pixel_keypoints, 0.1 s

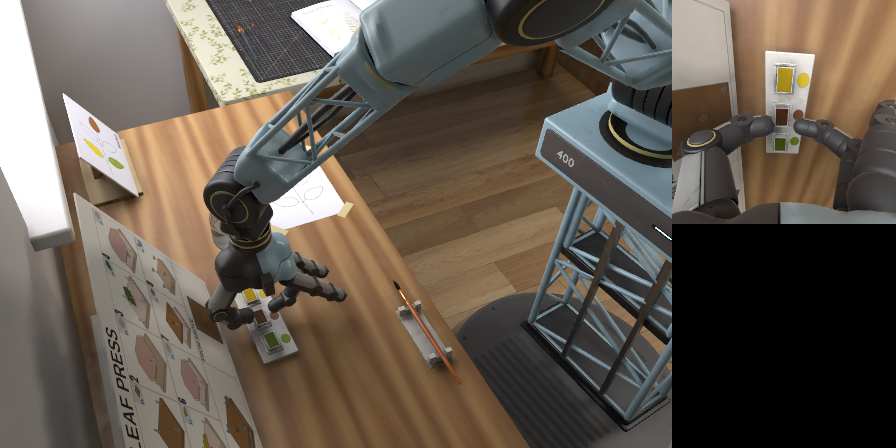R -119 144 1096, 1 70 72, 90 -32 30, 24, tips 0 -25 158, 30 121 160, 0 22 160, -30 125 157. Camera 910, 1 -70 -71

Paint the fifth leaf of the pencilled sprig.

R417550490411632490439616492t500499500i500504496m500500500r500500500
